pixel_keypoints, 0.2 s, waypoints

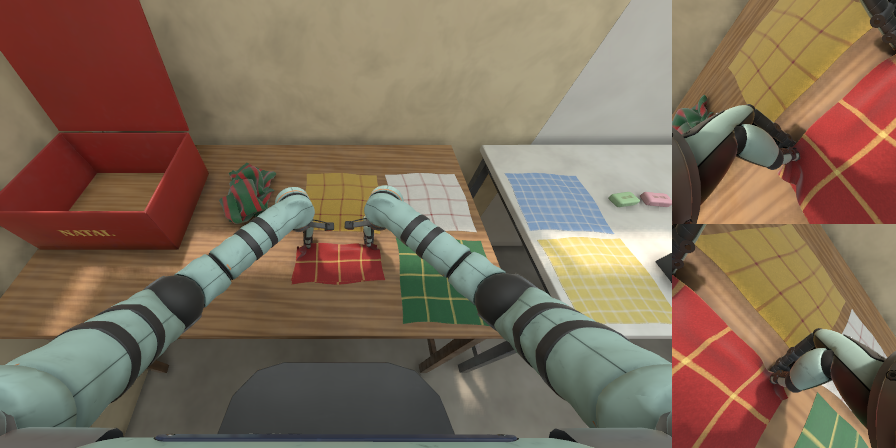R 92 50 779, 0 82 57, -1 -57 82, 0, tips 12 31 104, 18 39 104, 3 38 105. L -79 53 777, 0 82 58, 1 58 -82, 0, tips 14 -29 105, 18 -40 105, 4 -37 105. Base. Head 0 51. Camera 1474, 0 -59 -80

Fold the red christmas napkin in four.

R534471496531528499531518507t501496499i500513501m500515501 L469473497471529499472520507t500502498i500489500m499482501 B500500500
